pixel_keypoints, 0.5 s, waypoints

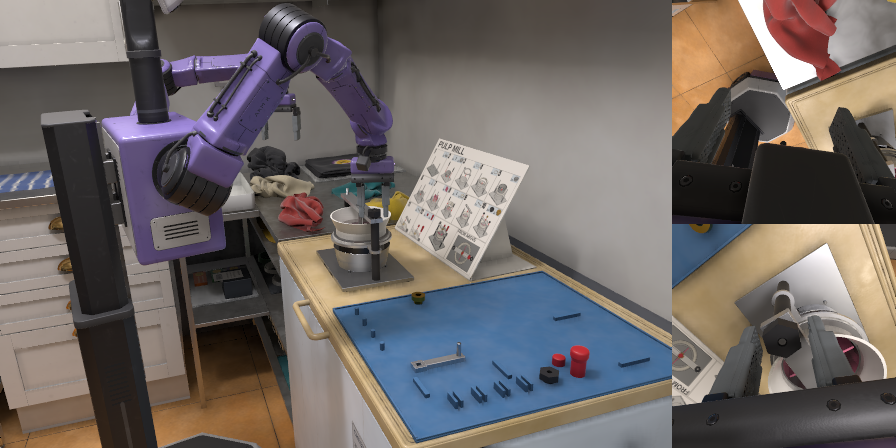R 87 -30 1274, 5 95 32, -99 2 10, 44. L -167 -267 1675, 4 95 32, 95 6 -30, 94. Base. Camera 567, -5 -95 -32

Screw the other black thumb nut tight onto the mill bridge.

R536392493551469494524469493 L441307500 B500500500
